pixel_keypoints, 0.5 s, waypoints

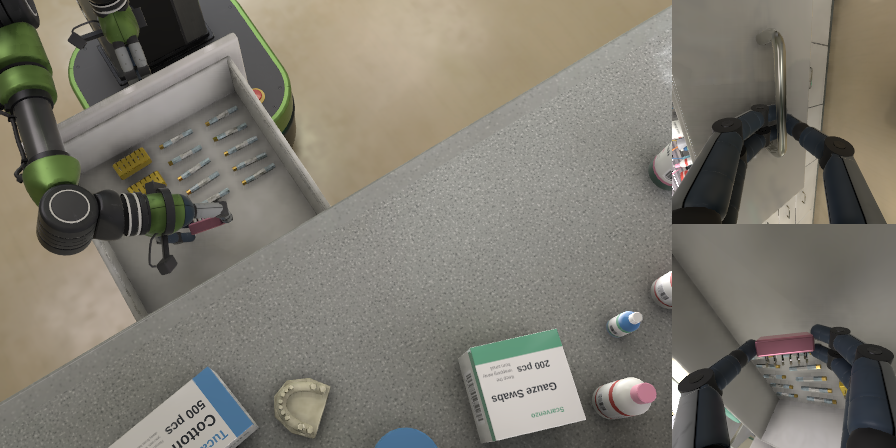R -204 -1 1099, 38 11 92, -90 28 34, 54, tips 0 -35 145, 12 36 147, -12 36 147. L -323 -225 1195, 30 89 34, -23 -28 93, 0, tips 0 3 144, 12 -6 145, -12 -3 145. Camera 1102, 0 -33 -94

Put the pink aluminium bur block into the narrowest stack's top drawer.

R332506505392500507359495503t500517496i500485497m500486497 L282197500310299500310301500t500489494i500511495m500508497
